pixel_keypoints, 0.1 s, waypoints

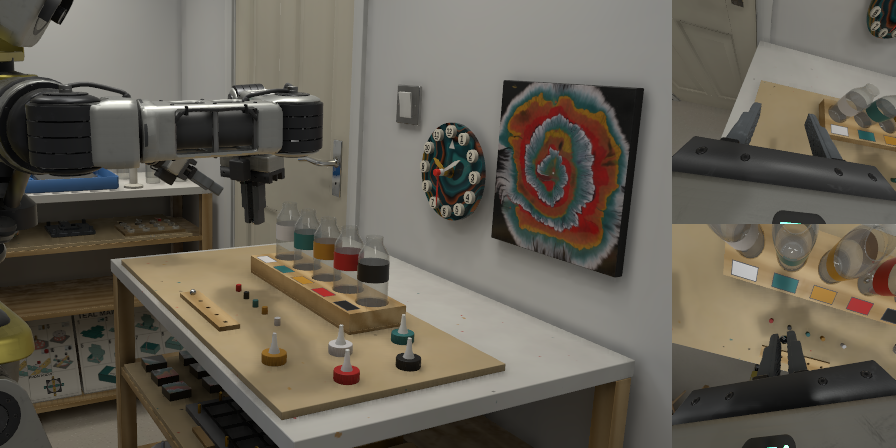R -149 -14 1392, 2 95 31, 85 15 -51, 10. L -268 -81 1625, 69 50 52, 49 20 -85, 62. Base. Camera 448, 3 -98 -21

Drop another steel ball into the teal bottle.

R457371539455463538466466540 L329397500381447500368438500 B500500500
